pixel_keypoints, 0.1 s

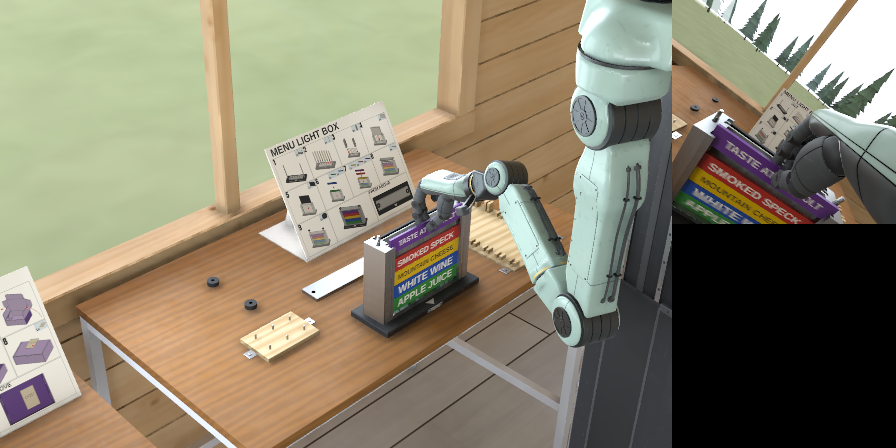R 203 -8 2157, -21 68 70, -65 -63 42, 5, tips 19 42 149, 31 66 150, 8 67 150, -13 52 67. Base. Camera 1344, -1 -85 -52

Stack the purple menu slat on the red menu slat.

R609449498593504502583488501t500501499i500501500m500502500r500500500 B500500500
